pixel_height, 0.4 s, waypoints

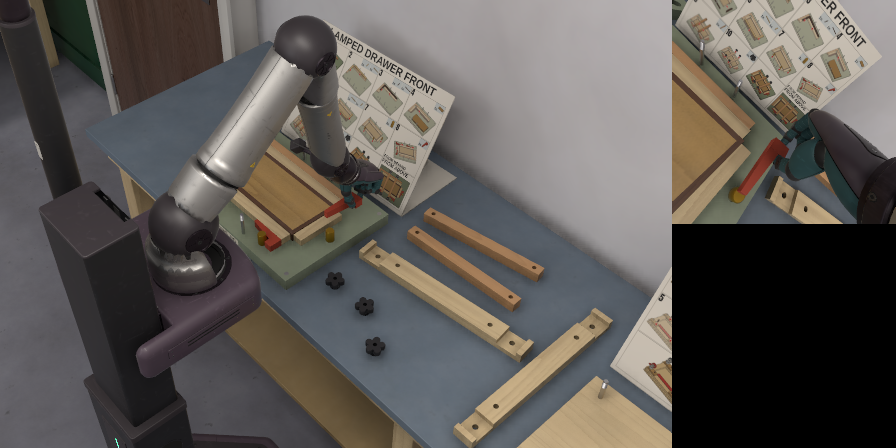R 37 1334 1399, 0 100 0, 58 0 81, 6, tips 15 33 124, 15 63 125, 7 45 63, -10 42 56, -22 42 51. Base. Camera 1440, 0 71 70, 100 0 0

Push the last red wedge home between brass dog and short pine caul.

R353206082500500500494t502518493i503481493m500500500r500499501l500500500 B500501500
